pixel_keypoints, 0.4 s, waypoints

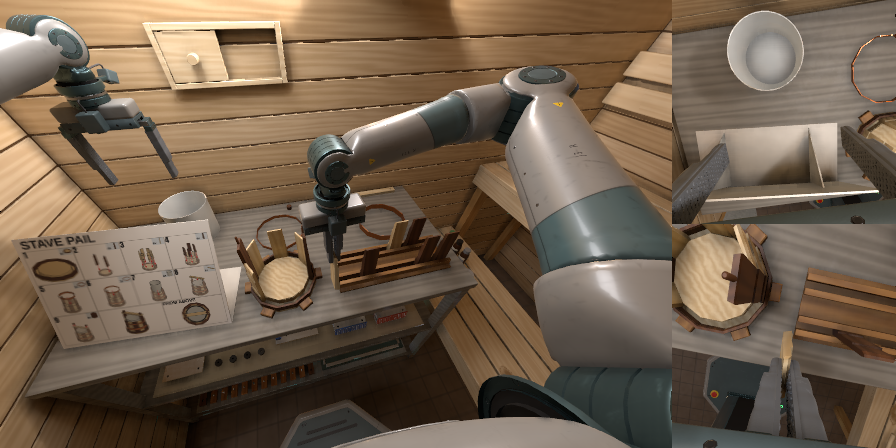R -6 79 558, 1 71 70, 95 -22 21, 7. L -484 -123 562, 0 71 70, 97 -17 17, 128. Base. Camera 1508, 0 -71 -71

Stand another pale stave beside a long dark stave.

R460496512462546519470548502 L274353499 B500500500
